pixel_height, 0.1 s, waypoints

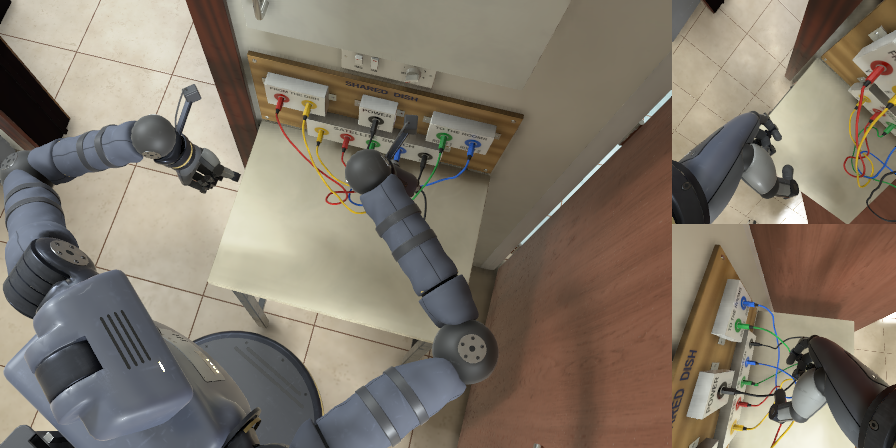R 100 1105 480, -21 76 62, 77 52 -37, 26, tips 16 18 106, 16 75 108, 6 43 74, -10 41 65, -21 39 60. L -200 1146 473, 77 58 -26, 47 -79 -39, 25, tips 16 -19 107, 17 -75 107, 7 -44 74, -10 -41 66, -22 -39 59. Base. Camera 1368, 0 95 31, 100 0 0

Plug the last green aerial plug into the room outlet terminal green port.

R397193282500500500501t499501500i500500500m500500500r500499501l501500499 L225186235500501499501t501501501i500500500m500500500r500500499l500499499 B500500500
